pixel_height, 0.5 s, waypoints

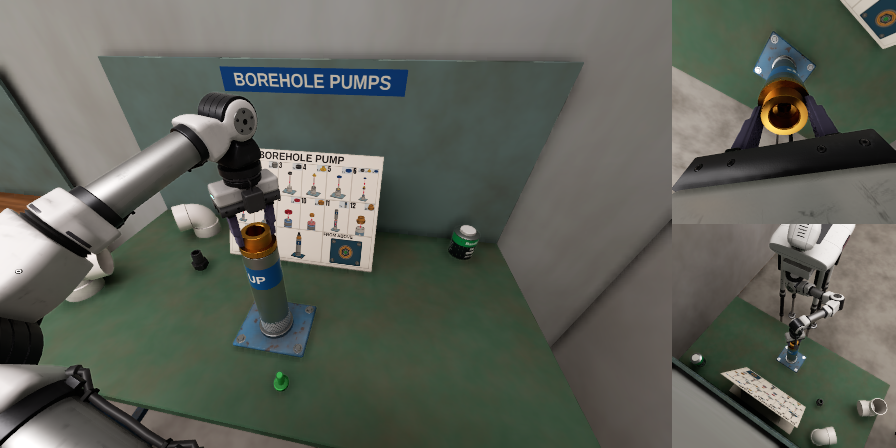R -163 322 409, -1 100 1, 79 0 61, 57. Base. Head 5 36. Camera 646, 0 59 81, 100 0 0

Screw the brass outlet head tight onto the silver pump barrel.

R255233324499624501490 B500500500
